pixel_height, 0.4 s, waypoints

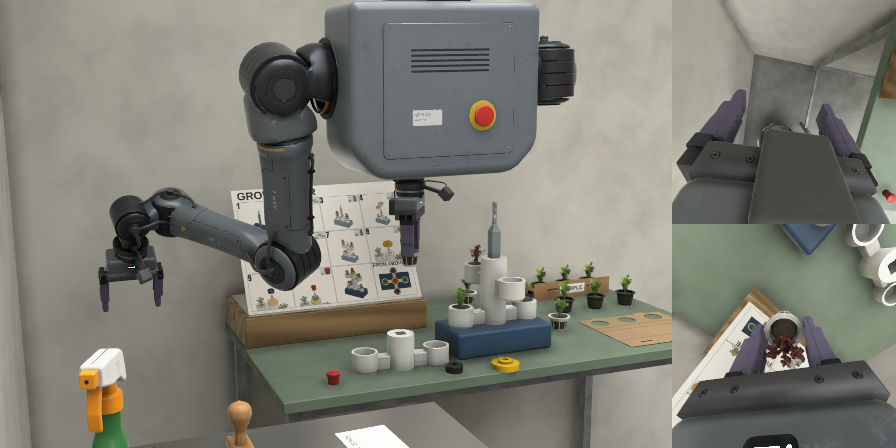R 162 418 1939, 0 100 1, -29 1 -96, 47. L -429 473 1735, -14 90 41, 95 0 32, 94. Base. Camera 624, 0 18 98, 100 2 0

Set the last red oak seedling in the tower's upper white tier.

R407247209499502500499 L131299151 B500500500
